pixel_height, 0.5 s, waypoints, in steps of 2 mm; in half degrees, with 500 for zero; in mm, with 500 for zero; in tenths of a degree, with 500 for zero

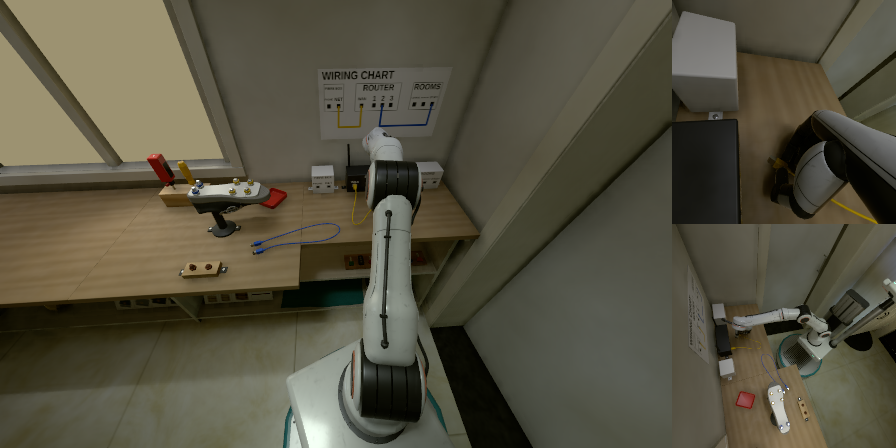R 221 640 795, -17 94 29, 80 30 -52, 2, tips 24 49 156, 26 83 157, 9 62 106, -14 57 94, -31 56 84. Base. Camera 1424, 0 71 71, 100 0 0

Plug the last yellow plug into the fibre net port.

R383200389497501479499t500501499i499500500m500500500r500500500l500500500 B500500500
